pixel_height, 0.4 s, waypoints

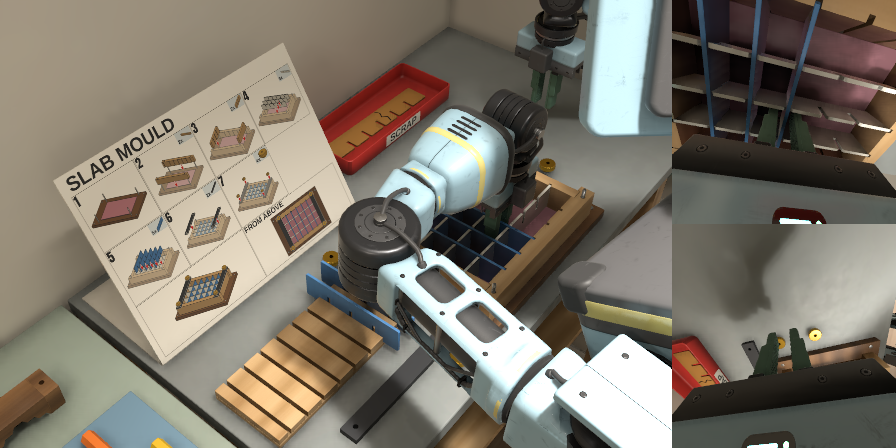R 338 873 1193, 1 100 -1, 74 -1 -68, 17. L 225 924 926, -1 100 0, 65 1 76, 17. Base. Camera 971, -2 70 71, 100 2 0

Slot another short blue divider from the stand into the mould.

R543097098 L495207095 B500500500
